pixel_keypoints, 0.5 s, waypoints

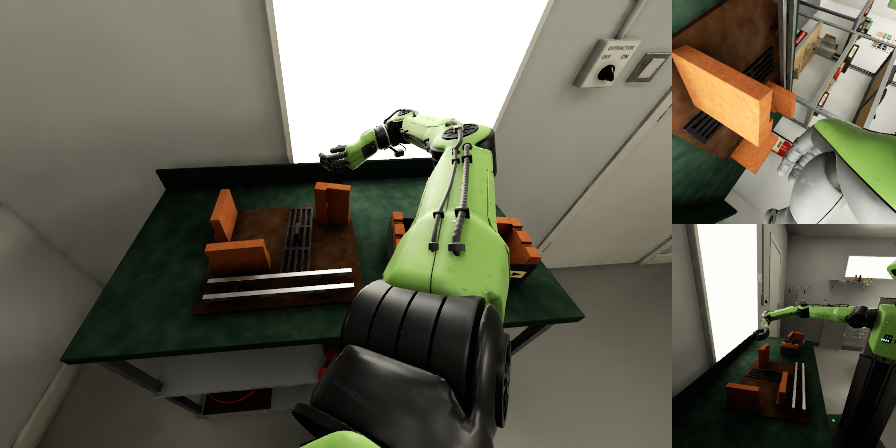R -17 -190 741, -84 -14 53, -43 76 -49, 37, tips 15 21 124, 21 73 125, 4 73 125, -13 74 122. Base. Head -60 45. Camera 595, 0 -71 -70

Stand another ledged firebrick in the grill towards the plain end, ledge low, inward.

R558401455515404449512426425t500500500i500500500r500500500 B500500500
